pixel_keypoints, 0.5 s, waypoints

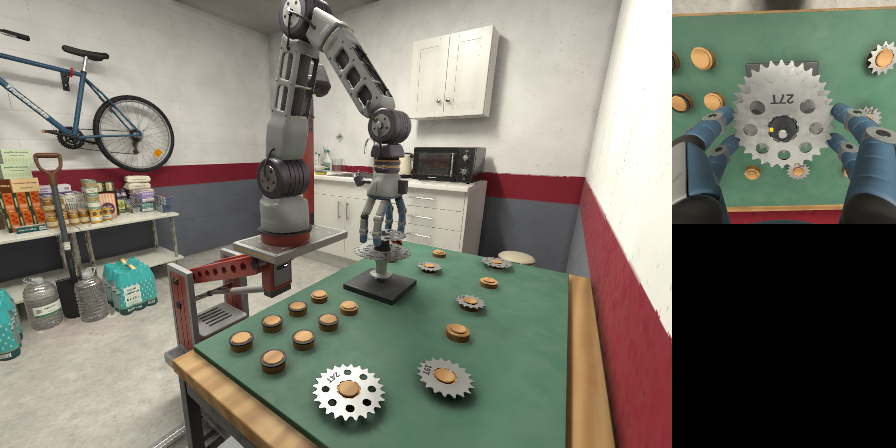R 117 22 747, -2 97 25, 61 -19 77, 103, tips 18 -61 147, 18 59 147, -18 59 147, -18 -60 147. Camera 359, 1 -97 -24

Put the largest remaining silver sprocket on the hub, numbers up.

R548454508534533516555518500t500502500i500496501m500495501r500506501
